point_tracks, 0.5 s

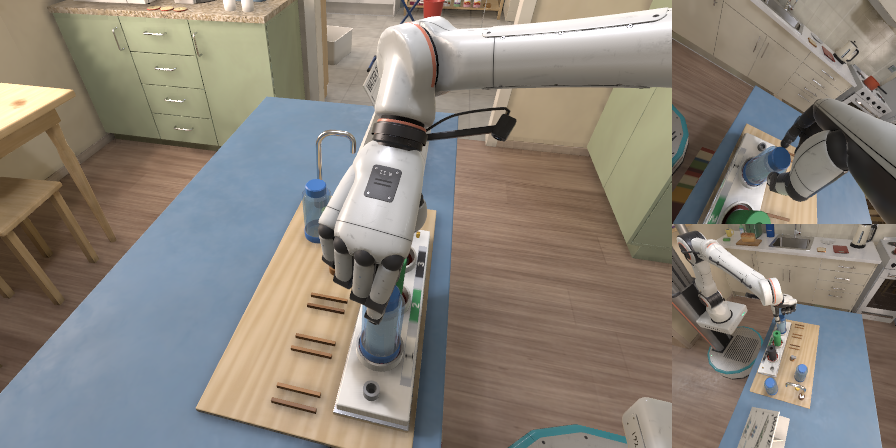R 65 91 537, 1 75 67, -39 62 -68, 30, tips 21 30 177, 22 102 178, 9 62 105, -14 57 94, -30 55 84. Base. Camera 606, -2 -75 -66
0: (390.3, 224.3, 0.457)
1: (388.7, 277.3, 0.554)
2: (377.2, 304.6, 0.519)
3: (0.021, 0.030, 0.177)
4: (0.022, 0.102, 0.178)
5: (0.009, 0.062, 0.105)
6: (-0.014, 0.057, 0.094)
7: (-0.030, 0.055, 0.084)
base: (0.000, 0.000, 0.000)

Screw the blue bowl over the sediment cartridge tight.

0: (390.2, 224.3, 0.457)
1: (387.5, 280.5, 0.550)
2: (378.7, 301.4, 0.523)
3: (0.021, 0.036, 0.176)
4: (0.022, 0.093, 0.178)
6: (-0.014, 0.058, 0.093)
7: (-0.030, 0.056, 0.084)
